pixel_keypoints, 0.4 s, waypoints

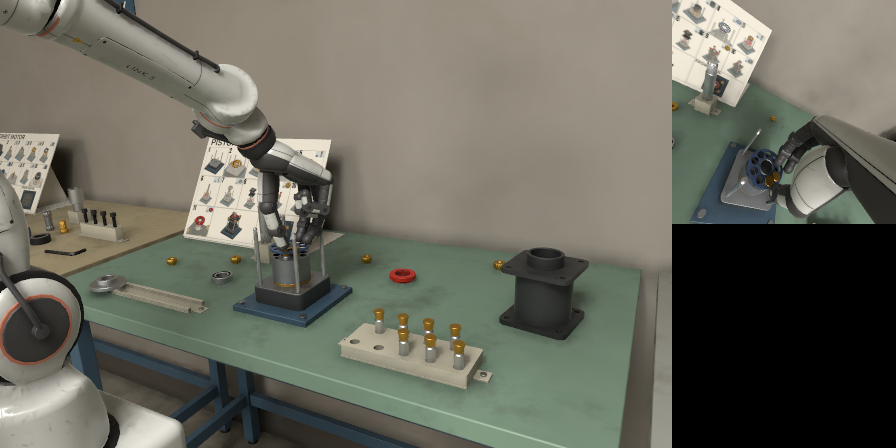R -78 23 975, 3 96 29, 72 -22 65, 27, tips 21 41 176, 34 91 178, 9 88 177, -14 57 87, -31 57 78. Base. Camera 432, -5 -96 -28

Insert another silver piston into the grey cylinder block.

R455389482449491484467484482t500502500i500501500m500502501r500500506l501499505 B500500500
